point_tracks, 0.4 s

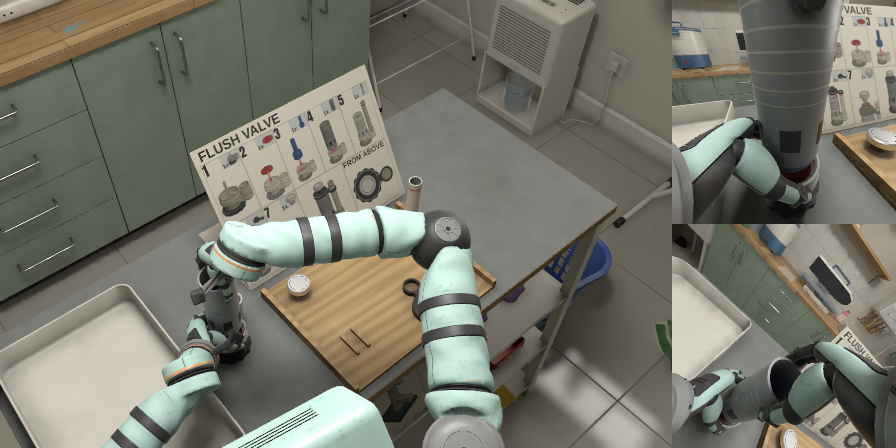R -195 98 1160, -1 66 75, -55 -63 55, 53, tips 12 7 105, 20 73 105, 6 72 105. L -198 196 1269, 48 13 87, 70 53 -47, 63, tips 13 -2 105, 18 -77 105, 3 -77 105. Base. Camera 1129, 0 -66 -75
0: (207.4, 235.4, 1.070)
1: (226.9, 297.8, 1.140)
2: (207.0, 267.9, 1.180)
3: (0.012, 0.007, 0.105)
4: (0.020, 0.073, 0.105)
5: (0.006, 0.072, 0.105)
10: (180.8, 331.7, 1.165)
11: (240.1, 345.4, 1.250)
12: (211.3, 317.7, 1.289)
13: (0.013, -0.002, 0.105)
14: (0.018, -0.077, 0.105)
15: (0.003, -0.077, 0.105)
base: (0.000, 0.000, 0.000)

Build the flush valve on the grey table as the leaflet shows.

0: (209.7, 246.8, 1.091)
1: (226.7, 304.4, 1.165)
2: (211.1, 280.8, 1.197)
3: (0.014, 0.032, 0.101)
4: (0.018, 0.060, 0.105)
5: (0.006, 0.061, 0.103)
10: (180.7, 331.7, 1.165)
11: (237.3, 342.7, 1.253)
12: (213.8, 320.2, 1.285)
13: (0.015, -0.024, 0.104)
14: (0.017, -0.063, 0.106)
15: (0.004, -0.070, 0.104)
